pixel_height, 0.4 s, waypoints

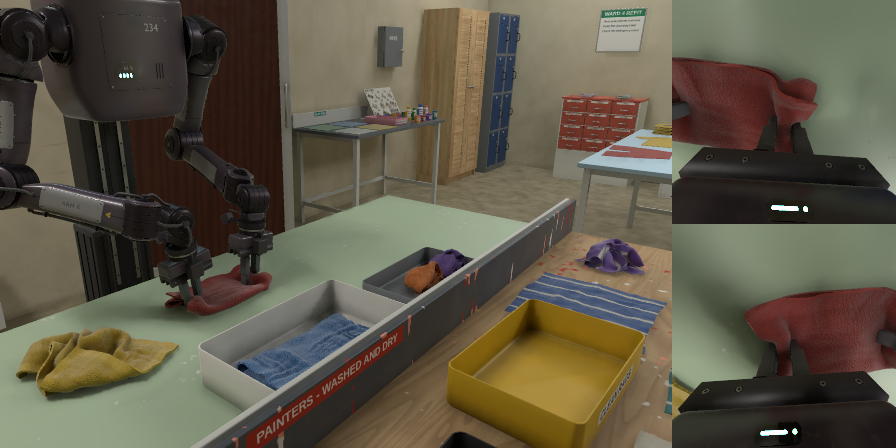R -331 544 1072, 8 99 10, 62 -13 77, 17. L -223 544 1200, -8 99 -10, 63 13 77, 19. Base. Camera 562, 0 31 95, 100 0 0

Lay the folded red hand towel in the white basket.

R192303014499500501494 L249279014501499499493 B500500500
